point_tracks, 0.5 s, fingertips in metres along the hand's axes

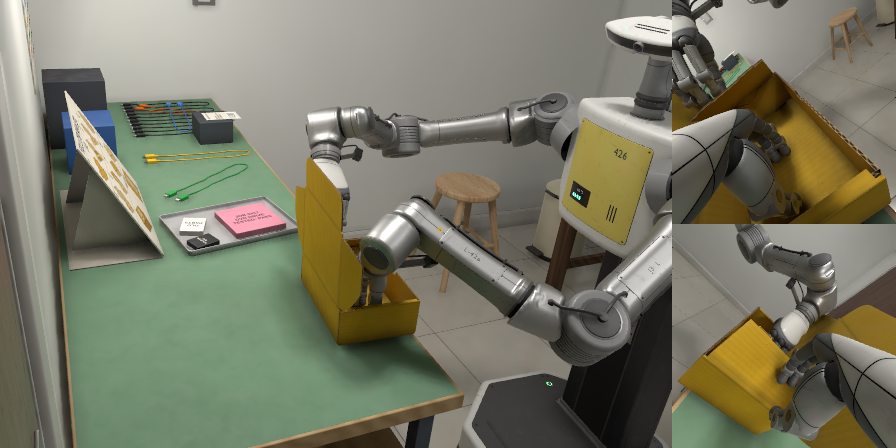R -20 16 1313, -23 95 19, 31 26 -91, 34, tips 15 30 132, 24 76 134, 7 83 135, -11 88 132. L 54 165 1232, -8 89 45, 29 45 -85, 49, tips 13 -18 134, 25 -84 135, 6 -83 135, -11 -84 131. Base. Camera 1510, 7 -89 -44
0: (338.8, 174.8, 1.290)
1: (321.6, 227.4, 1.338)
2: (329.4, 234.5, 1.289)
3 thumb: (0.015, 0.030, 0.132)
4 index: (0.024, 0.076, 0.134)
5 middle: (0.007, 0.083, 0.135)
6 ring: (-0.011, 0.088, 0.132)
10: (369.4, 254.5, 1.179)
11: (368.9, 318.5, 1.203)
12: (357.3, 298.4, 1.262)
13 thumb: (0.013, -0.018, 0.134)
14 index: (0.025, -0.084, 0.135)
15 middle: (0.006, -0.083, 0.135)
16 ring: (-0.011, -0.084, 0.131)
base: (0.000, 0.000, 0.000)

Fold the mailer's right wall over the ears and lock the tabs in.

0: (338.9, 181.5, 1.292)
1: (319.4, 232.8, 1.349)
2: (331.4, 242.9, 1.275)
3 thumb: (0.012, 0.014, 0.134)
4 index: (0.025, 0.094, 0.136)
5 middle: (0.007, 0.088, 0.135)
6 ring: (-0.011, 0.089, 0.132)
10: (368.6, 259.6, 1.181)
11: (368.9, 324.0, 1.204)
12: (356.6, 302.3, 1.267)
13 thumb: (0.012, -0.015, 0.135)
14 index: (0.025, -0.086, 0.136)
15 middle: (0.006, -0.085, 0.136)
16 ring: (-0.011, -0.084, 0.132)
